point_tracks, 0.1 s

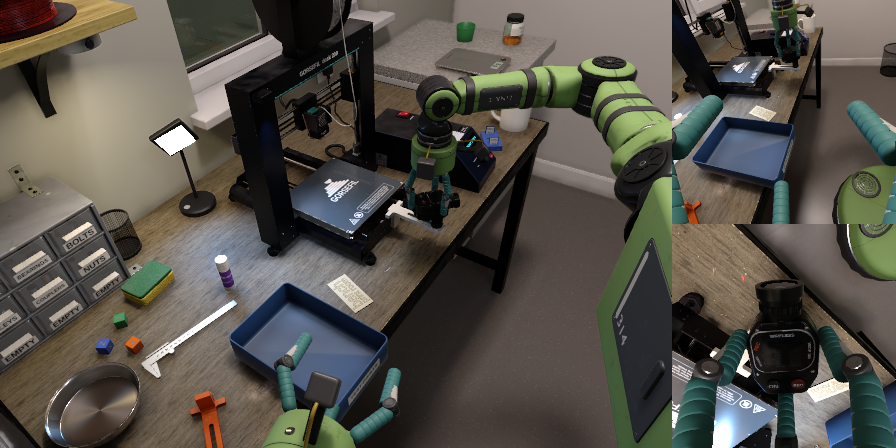R 193 -46 980, 7 75 65, 60 49 -63, 63. L 10 163 524, 31 -44 84, 90 -13 -41, 102. Camera 1511, -7 -75 -65
0: (432.4, 150.7, 0.902)
1: (414.5, 191.4, 1.006)
2: (443.9, 210.0, 0.954)
10: (303.4, 465.8, 0.423)
11: (396.9, 370.6, 0.499)
12: (295.6, 371.4, 0.549)

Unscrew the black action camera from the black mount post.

0: (435.1, 153.3, 0.894)
1: (412.4, 200.0, 0.985)
2: (450.6, 206.5, 0.961)
10: (303.2, 465.9, 0.423)
11: (396.7, 370.6, 0.500)
12: (295.4, 371.5, 0.549)
